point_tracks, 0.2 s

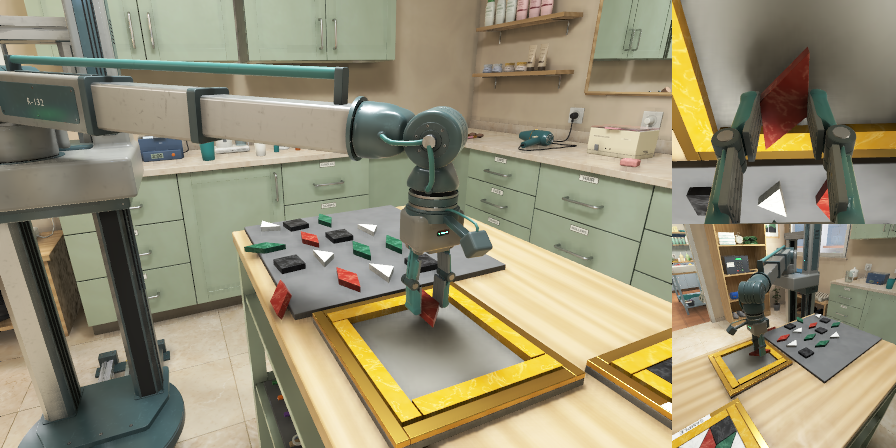R 130 106 571, 3 94 34, -93 15 -34, 33. Base. Camera 346, -3 -94 -33
0: (430.7, 218.0, 0.530)
1: (441.5, 293.4, 0.580)
2: (410.3, 301.4, 0.562)
base: (0.000, 0.000, 0.000)

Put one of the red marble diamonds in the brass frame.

0: (430.6, 218.8, 0.529)
1: (439.4, 295.1, 0.577)
2: (413.2, 301.8, 0.562)
